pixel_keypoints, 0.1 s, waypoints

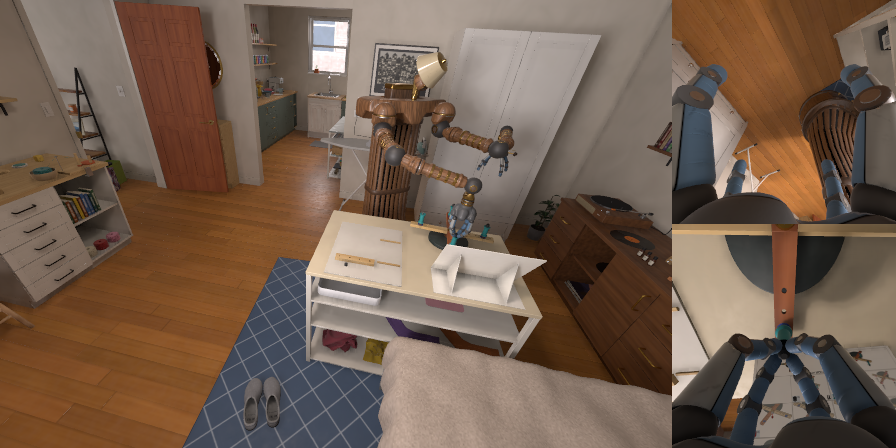R 660 50 1531, -6 85 53, 46 49 -74, 16, tips 0 -18 178, 18 0 178, 0 18 178, -18 -1 178. L 1202 -423 2153, -6 85 53, 6 53 -84, 195, tips 0 110 179, 110 0 179, 0 -110 179, -110 0 179. Base. Camera 1790, 6 -85 -53

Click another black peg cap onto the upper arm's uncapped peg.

R625484500615509503622516496t500496499i504500499m500504499r497500499 L660394500662425500647409500 B500500500
